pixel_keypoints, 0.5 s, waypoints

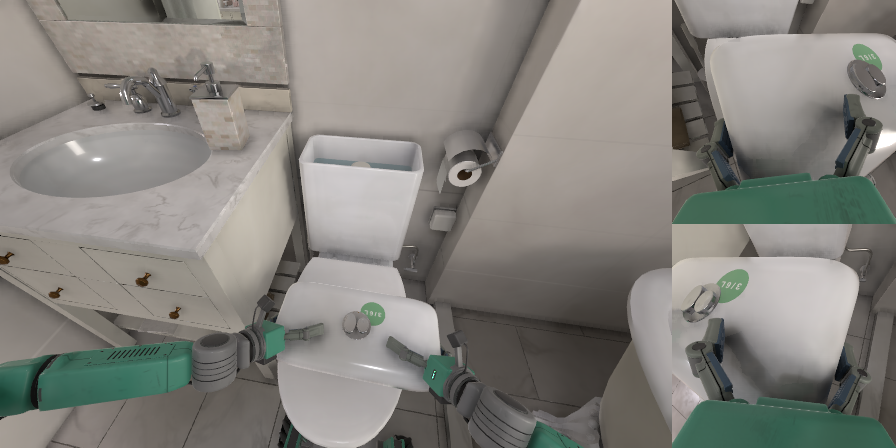R 177 275 601, -35 -14 93, 89 26 37, 116. L -85 238 637, 60 -2 80, 80 -3 -60, 116. Base. Camera 1219, 0 -70 -71

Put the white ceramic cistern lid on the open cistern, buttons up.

R652670339570615348618625378 L439617338510601343463588371 B500500500
